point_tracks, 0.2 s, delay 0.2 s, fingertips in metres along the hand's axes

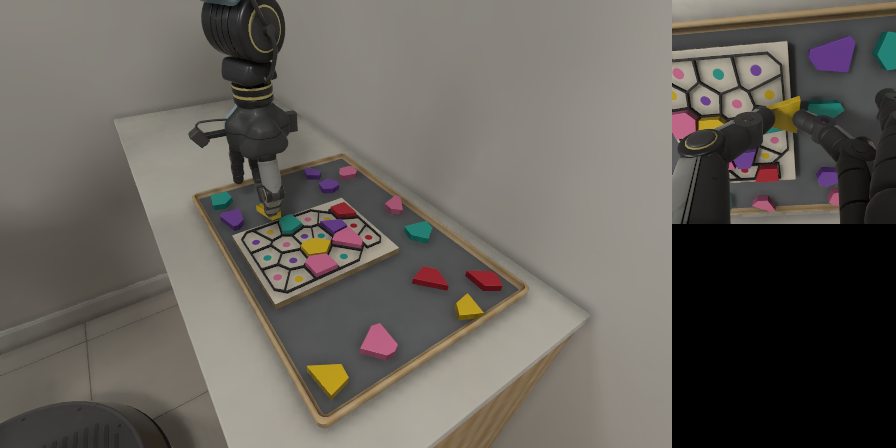R -126 -47 638, -1 78 62, -42 -57 71, 18, tips 0 -22 176, 30 100 175, 0 19 179, -30 95 176. Camera 444, 2 -79 -62
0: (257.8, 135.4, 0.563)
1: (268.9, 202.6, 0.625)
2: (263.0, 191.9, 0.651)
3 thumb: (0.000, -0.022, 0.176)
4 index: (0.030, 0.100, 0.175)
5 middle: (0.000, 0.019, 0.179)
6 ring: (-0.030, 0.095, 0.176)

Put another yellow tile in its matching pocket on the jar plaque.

0: (255.4, 147.3, 0.550)
1: (266.2, 212.4, 0.617)
2: (261.0, 205.9, 0.632)
3 thumb: (0.000, -0.007, 0.171)
4 index: (0.030, 0.100, 0.174)
5 middle: (0.000, -0.003, 0.169)
6 ring: (-0.030, 0.094, 0.177)
